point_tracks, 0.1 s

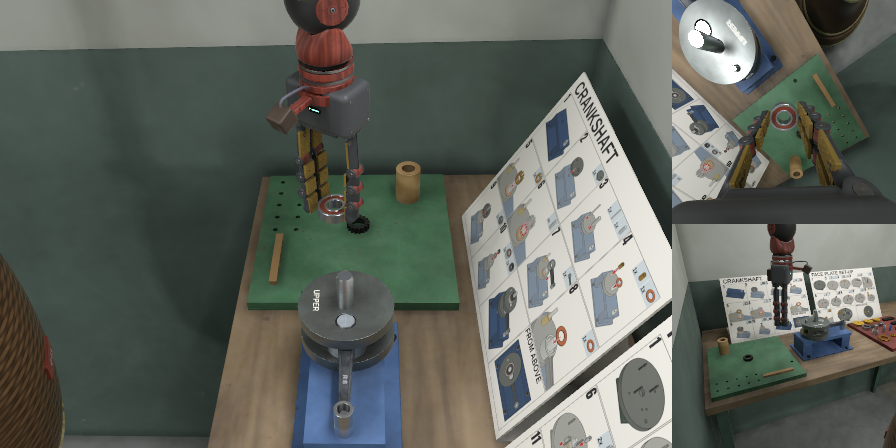R -3 -32 922, 4 76 64, -80 -36 48, 45. Camera 743, -4 -77 -64
0: (328.3, 121.0, 0.844)
1: (352.7, 207.6, 0.906)
2: (313.4, 190.6, 0.937)

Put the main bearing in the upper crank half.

0: (331.7, 129.8, 0.785)
1: (354.1, 220.5, 0.849)
2: (317.9, 204.9, 0.875)
